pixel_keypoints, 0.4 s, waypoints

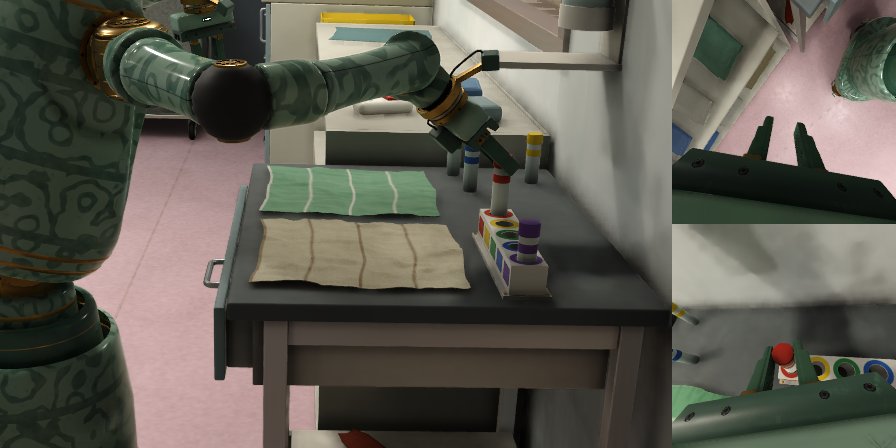R 239 -88 1407, 69 59 43, 29 32 -90, 26. L -242 -295 1920, 12 91 39, -87 28 -40, 30. Base. Camera 1258, 3 -95 -32

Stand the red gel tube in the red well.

R611338502658411501671423504 L365181500 B500500500
